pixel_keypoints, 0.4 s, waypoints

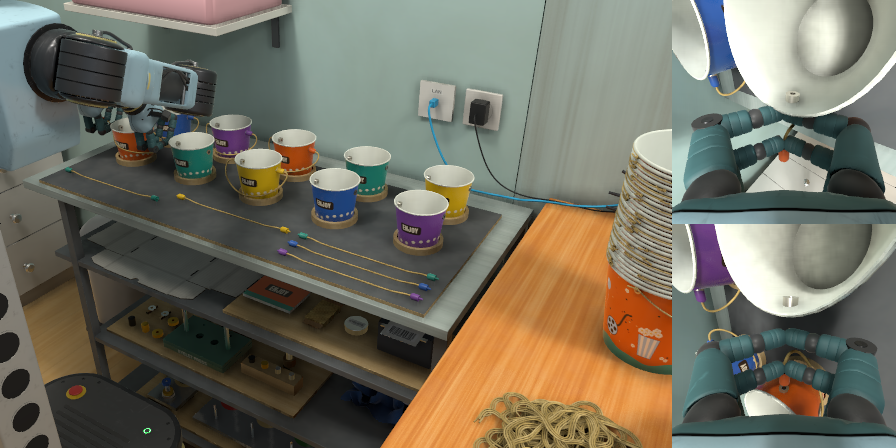R -422 -204 1625, 32 52 79, -39 83 -39, 0, tips 19 -5 110, 19 7 110, -19 7 109, -19 -7 109. L -577 -259 1701, 25 48 84, -39 85 -36, 0, tips 19 4 110, 19 -7 111, -19 -7 110, -19 7 110. Base. Camera 707, 1 -87 -50

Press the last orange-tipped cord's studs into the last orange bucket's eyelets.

R303328501333369502328382500t500504497i500494496m500496497r500504497 L253307500t500495497i500506496m500505497r500496497 B500500500
